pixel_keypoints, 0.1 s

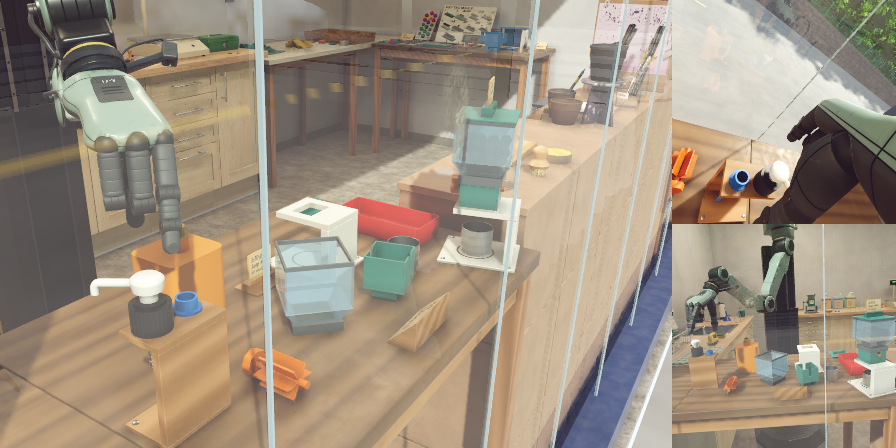R -195 1 689, 6 96 26, 52 20 -83, 76, tips 19 -8 148, 20 123 149, 8 53 90, -13 49 80. Camera 490, 1 -93 -37

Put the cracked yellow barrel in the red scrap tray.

R295319534308471533330494554t500511500i499490501m501500500r500500500
